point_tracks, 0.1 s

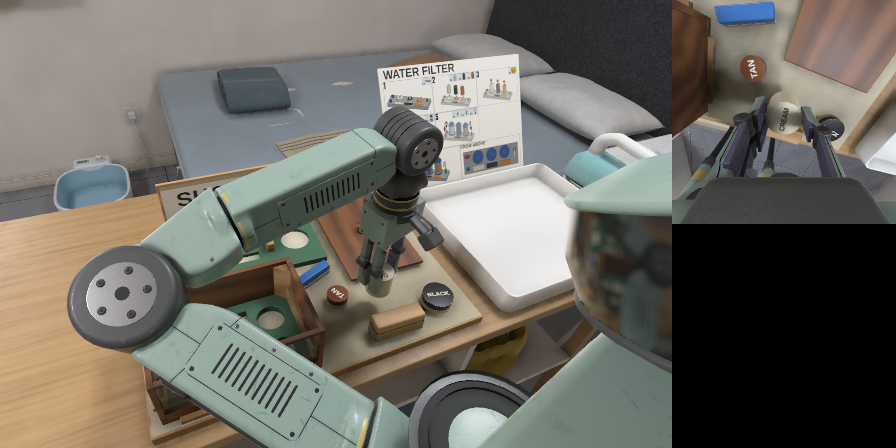R 75 78 698, -6 75 66, 74 -41 53, 42. Base. Camera 1458, 6 -76 -65
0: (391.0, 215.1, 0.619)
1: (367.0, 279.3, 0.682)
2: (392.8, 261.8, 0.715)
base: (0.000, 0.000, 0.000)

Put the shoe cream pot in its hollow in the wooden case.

0: (366.7, 198.8, 0.584)
1: (346.8, 268.0, 0.647)
2: (369.0, 250.3, 0.679)
